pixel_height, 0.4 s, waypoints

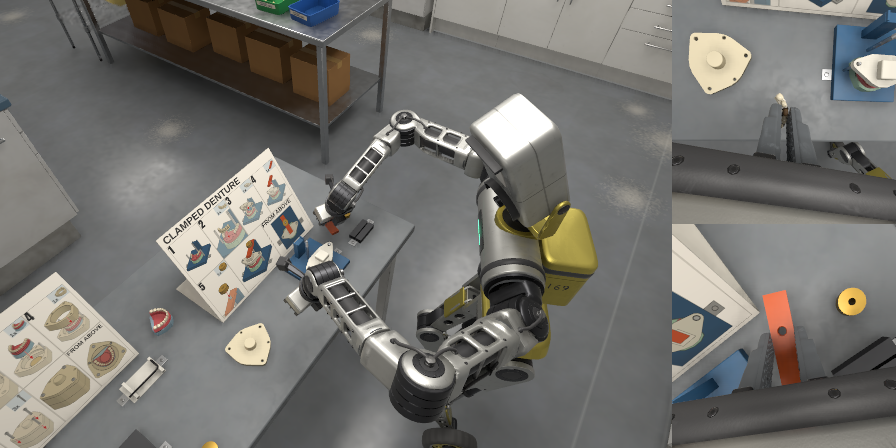R -35 1028 874, -22 91 36, 86 1 50, 23. L -93 914 526, -30 91 30, 70 0 71, 8. Base. Camera 1087, -1 77 64, 100 1 0

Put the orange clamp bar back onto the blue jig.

R313229142500456500477 L300298174500500500493 B500500500
